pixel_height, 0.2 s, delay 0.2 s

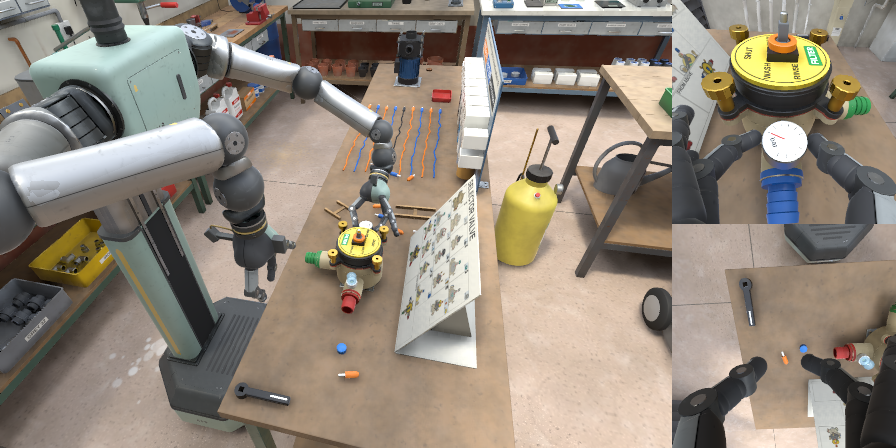R -165 568 485, 1 100 0, 21 0 98, 32, tips 0 -26 145, 23 98 133, 0 24 147, -23 103 129. L 53 744 847, -29 49 -82, -94 0 33, 42, tips 0 31 145, 23 -87 140, 0 -29 146, -23 -89 139. Base. Camera 857, -3 65 76, 100 5 0

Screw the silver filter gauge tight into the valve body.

R264282290500500500501t500500500i500505495m500500500r500499500 L364225113499441501502t500501500i500491494m500499500r500493495 B500500500
